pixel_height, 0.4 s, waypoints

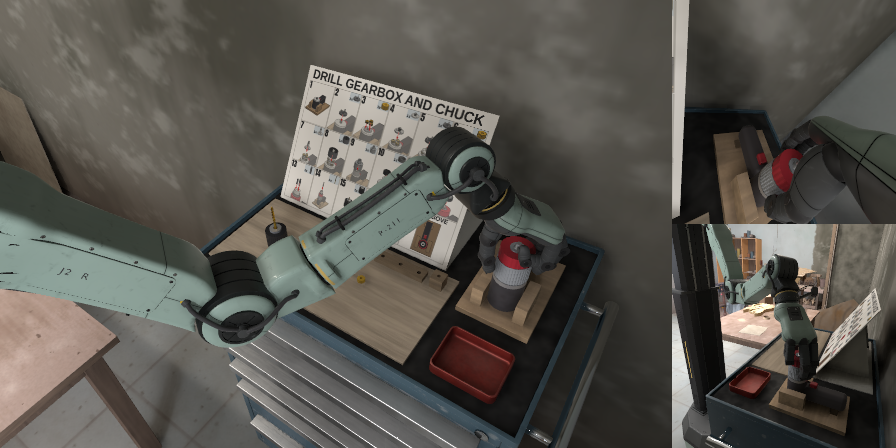R 261 598 550, 0 100 1, 100 0 7, 57, tips 20 18 149, 31 94 150, 8 94 150, -14 49 80. Base. Camera 711, -3 67 74, 100 5 0

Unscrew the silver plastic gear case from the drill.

R513261113499569500499t500500500i500500500m500500500r500500499 B500500500
